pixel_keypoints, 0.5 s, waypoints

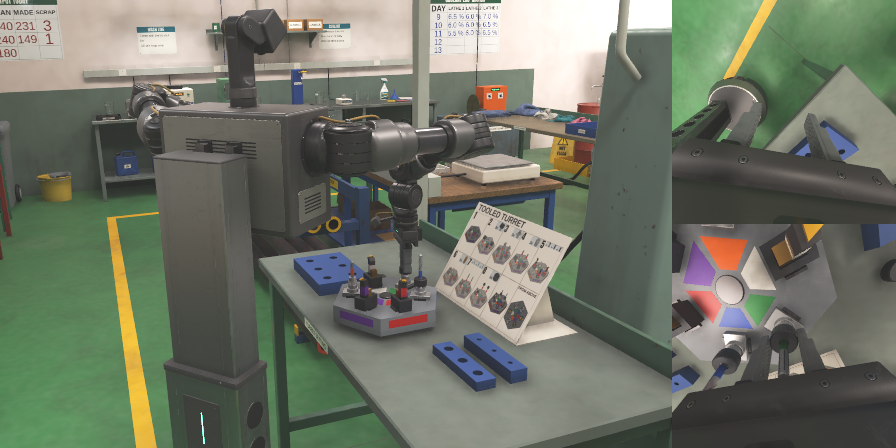R 199 120 1876, 3 96 27, -13 -26 96, 34. L -346 -53 2135, 2 96 27, 71 -21 67, 58. Base. Camera 751, -2 -96 -27

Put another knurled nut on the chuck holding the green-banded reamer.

R568502501567564509569561492 L391420500
